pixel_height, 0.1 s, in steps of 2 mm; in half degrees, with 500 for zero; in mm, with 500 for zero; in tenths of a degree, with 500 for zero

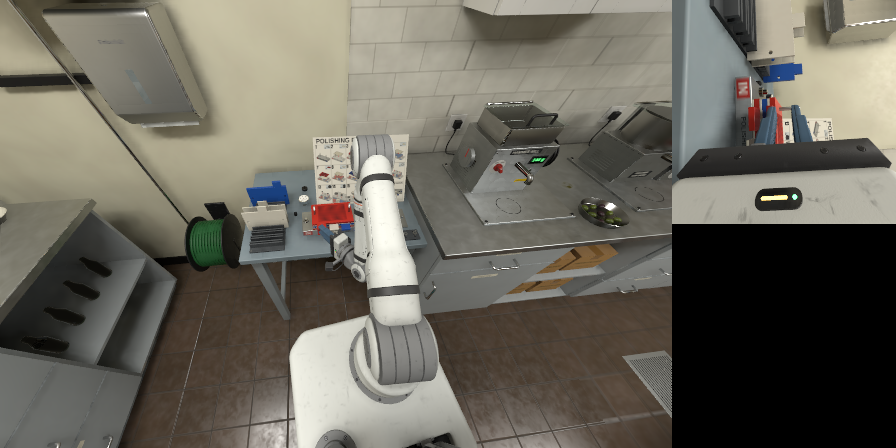R -52 676 527, -65 4 76, -2 -100 4, 19. Base. Camera 1620, 0 77 64, 100 0 0

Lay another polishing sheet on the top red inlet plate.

R317220493496500486499 B500500500
